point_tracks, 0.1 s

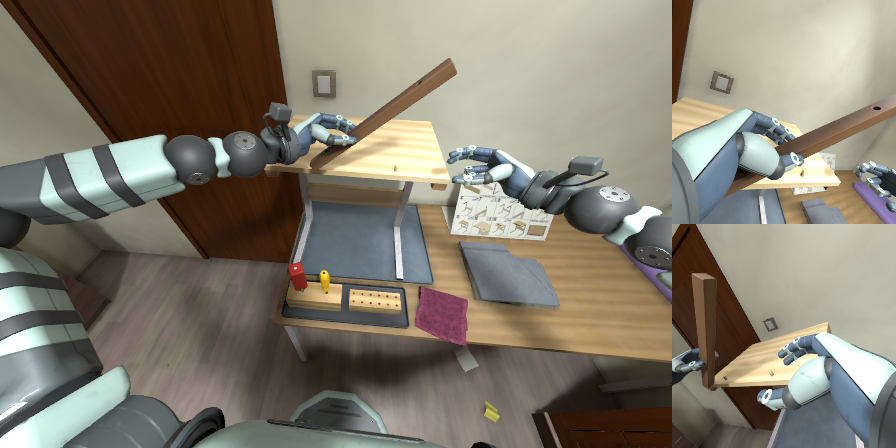R 228 -106 424, -96 -1 29, 19 -79 58, 50, tips 13 8 105, 20 71 105, 5 70 105, -9 34 56. L 29 -173 435, 97 14 18, -1 82 -58, 15, tips 13 -23 104, 20 -51 105, 5 -51 105, -9 -36 46. Base. Head 6 48. Camera 820, 0 -67 -74
0: (532.7, 162.4, 0.389)
1: (458.1, 179.5, 0.404)
2: (453.4, 155.5, 0.444)
3: (0.013, 0.008, 0.105)
4: (0.020, 0.071, 0.105)
5: (0.005, 0.070, 0.105)
6: (-0.009, 0.034, 0.056)
10: (287.4, 120.9, 0.414)
11: (350.2, 139.7, 0.425)
12: (349.6, 129.1, 0.446)
13: (0.013, -0.023, 0.104)
14: (0.020, -0.051, 0.105)
15: (0.005, -0.051, 0.105)
16: (-0.009, -0.036, 0.046)
base: (0.000, 0.000, 0.000)
head: (0.097, 0.835)

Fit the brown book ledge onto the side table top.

0: (512.0, 152.2, 0.410)
1: (444.8, 160.2, 0.408)
2: (440.6, 138.9, 0.450)
3: (0.013, 0.009, 0.105)
10: (291.0, 115.2, 0.426)
11: (354.1, 121.2, 0.425)
12: (353.6, 115.6, 0.437)
13: (0.020, -0.069, 0.073)
14: (0.016, -0.025, 0.092)
15: (0.004, -0.029, 0.092)
